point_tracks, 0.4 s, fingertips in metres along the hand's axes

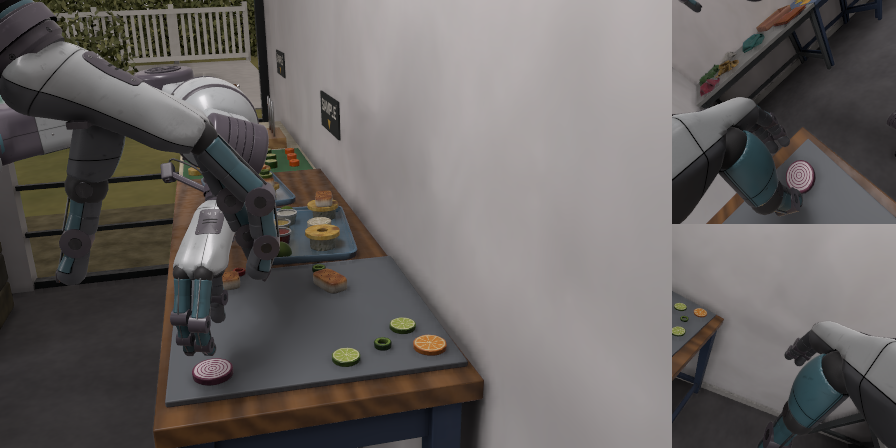R -133 25 502, 5 94 33, 99 -8 7, 119, tips 21 -14 152, 30 130 154, 6 130 155. L -173 138 874, 3 94 33, 10 -33 94, 67, tips 21 -14 153, 34 -101 155, 9 -102 154. Camera 496, -3 -94 -33
0: (141.7, 100.6, 0.462)
1: (73.1, 262.5, 0.497)
2: (253.9, 248.4, 0.507)
3 thumb: (0.021, -0.014, 0.152)
4 index: (0.030, 0.130, 0.154)
5 middle: (0.006, 0.130, 0.155)
10: (199.1, 242.1, 0.835)
11: (216.4, 310.1, 0.915)
12: (197.9, 340.8, 0.834)
13 thumb: (0.021, -0.014, 0.153)
14 index: (0.034, -0.101, 0.155)
15 middle: (0.009, -0.102, 0.154)

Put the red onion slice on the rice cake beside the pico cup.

0: (142.0, 100.2, 0.462)
1: (73.3, 262.1, 0.497)
2: (254.1, 248.0, 0.507)
10: (200.1, 264.0, 0.842)
11: (219.2, 329.6, 0.922)
12: (196.8, 361.7, 0.841)
15 middle: (0.009, -0.101, 0.154)
